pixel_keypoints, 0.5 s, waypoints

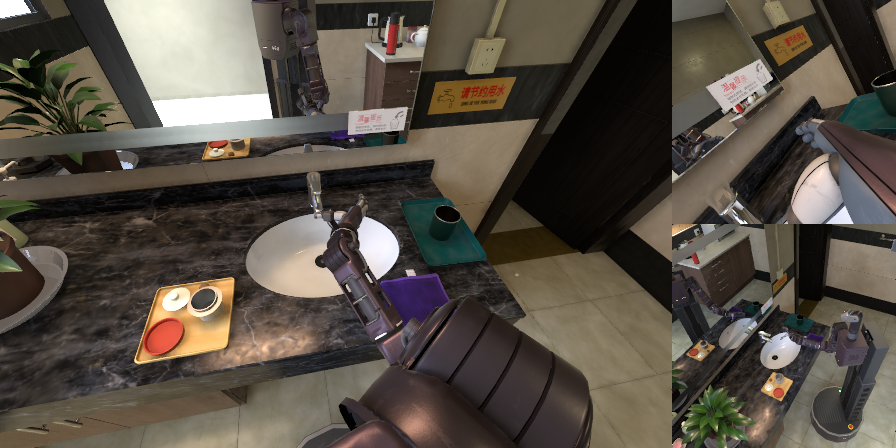R 4 -52 725, -50 -41 76, 85 -38 36, 81, tips 13 -31 89, 18 110 90, 3 110 91, -11 111 88, -26 104 72. Base. Head -44 46. Camera 638, 0 -69 -72

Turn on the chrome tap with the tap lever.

R521485603485469595513453588t500512509i500483512m500487509r500487509l502492509 B500500500 E500500
